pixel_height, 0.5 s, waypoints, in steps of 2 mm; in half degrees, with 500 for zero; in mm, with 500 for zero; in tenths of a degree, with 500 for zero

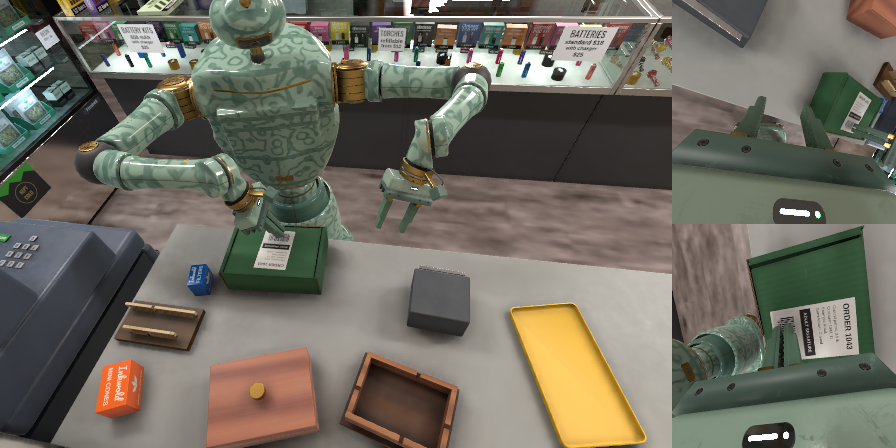R -183 665 523, 42 91 0, -8 3 -100, 3. L 86 626 499, -36 88 -33, -92 -39 -5, 49. Base. Camera 1601, -5 78 63, 100 6 0

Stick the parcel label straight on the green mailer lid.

R246221506500500500544 L422252458488523470500 B500500500
